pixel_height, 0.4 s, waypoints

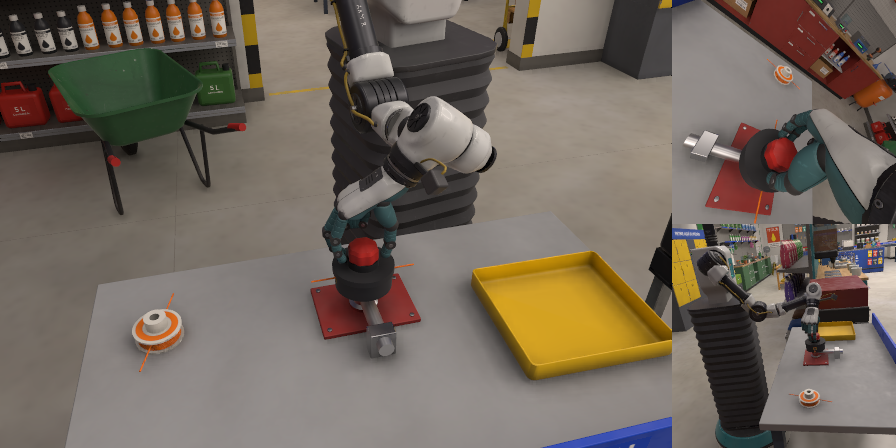R 24 522 689, 0 100 0, -100 0 -3, 53, tips 15 13 125, 24 81 125, 6 81 126, -10 40 66, -22 39 60. Base. Camera 638, -2 56 83, 100 3 0

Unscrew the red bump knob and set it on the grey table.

R362250115500500500489t500505500i500493500m500493500r500500500l501501499 B500500500
